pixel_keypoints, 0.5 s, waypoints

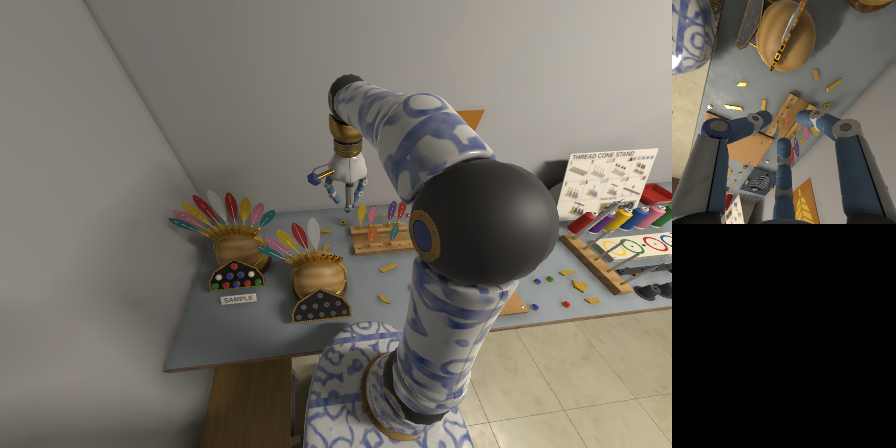R 28 -60 591, 2 65 76, -10 -76 65, 34, tips 0 -24 146, 21 12 147, -22 13 147. Base. Camera 1610, 0 -67 -74

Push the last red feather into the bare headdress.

R538407663536464651533448635t500499501i500500500m500500500 B500500500
